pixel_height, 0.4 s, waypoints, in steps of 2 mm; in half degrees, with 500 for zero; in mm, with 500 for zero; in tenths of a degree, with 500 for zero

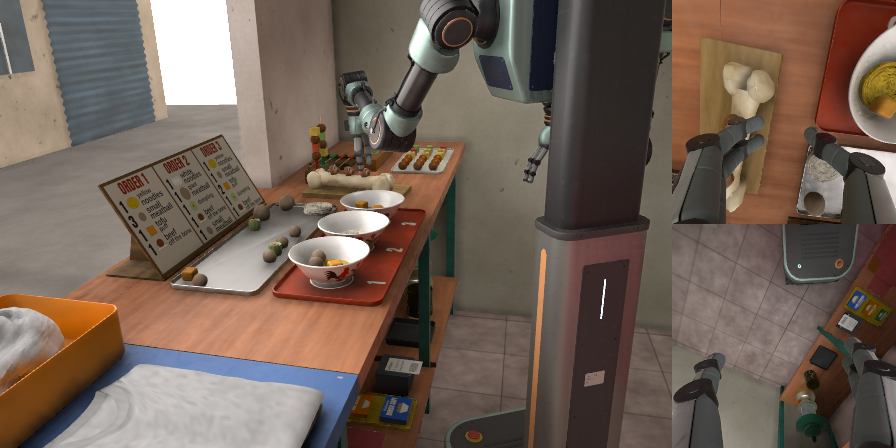R 609 463 1650, 0 100 0, -98 0 -22, 126, tips 0 -75 146, 12 74 147, -12 74 147. L 60 410 1703, 8 100 2, -23 3 -97, 43, tips 0 31 146, 12 -29 147, -12 -29 147. Base. Camera 1380, -2 33 94, 100 5 0

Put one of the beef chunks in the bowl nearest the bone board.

R550174459500500500500 L363156486495481489499t500500500i500500500m500500500 B500500500
